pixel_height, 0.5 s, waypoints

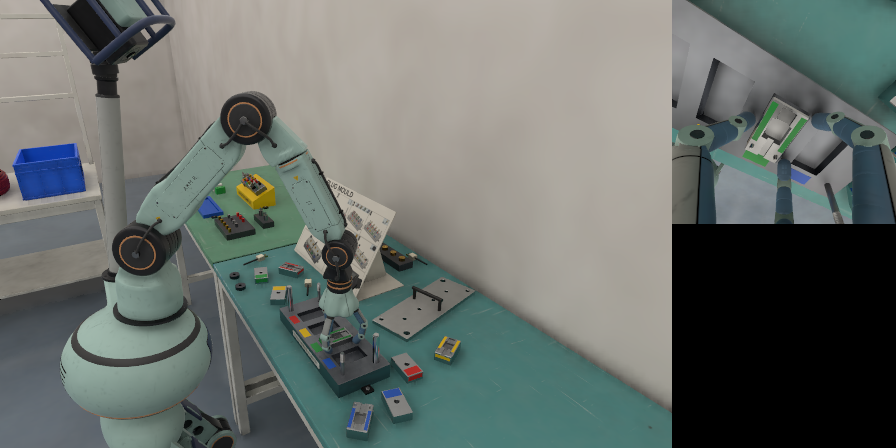R -9 710 938, -3 100 3, 48 4 -88, 72, tips 0 -45 147, 37 22 146, -38 22 147. Base. Camera 765, -1 39 92, 100 2 0

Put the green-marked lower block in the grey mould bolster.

R337330076500500501508t500498500i511502502m497501500 B501501500
